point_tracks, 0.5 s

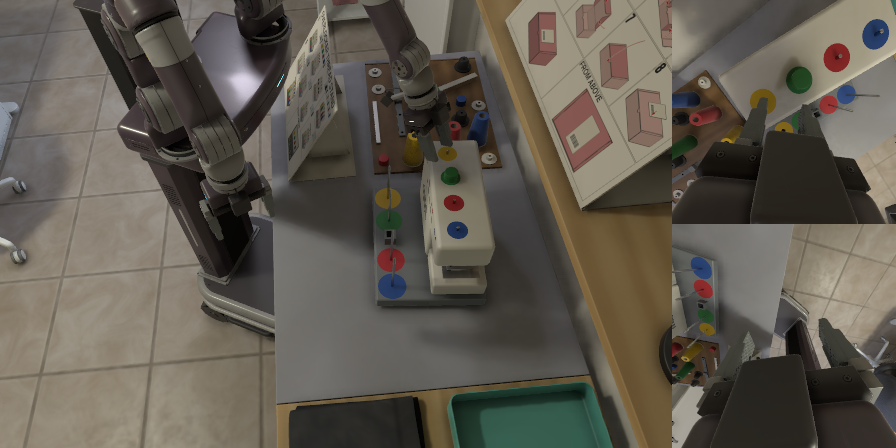R -174 -8 1033, 5 55 83, -89 41 -21, 94. L 228 -168 1222, 37 71 60, -65 66 -37, 45. Base. Camera 1226, -5 -55 -83
0: (229.0, 179.5, 0.933)
1: (270.3, 206.5, 1.045)
2: (214.2, 231.1, 1.021)
10: (422.9, 101.9, 1.150)
11: (428.9, 156.3, 1.210)
12: (446.1, 138.4, 1.234)
base: (0.000, 0.000, 0.000)

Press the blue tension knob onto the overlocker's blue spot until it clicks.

0: (229.4, 179.1, 0.933)
1: (270.7, 206.3, 1.045)
2: (214.6, 230.8, 1.021)
10: (427.1, 71.9, 1.221)
11: (431.8, 122.5, 1.292)
12: (446.3, 104.6, 1.315)
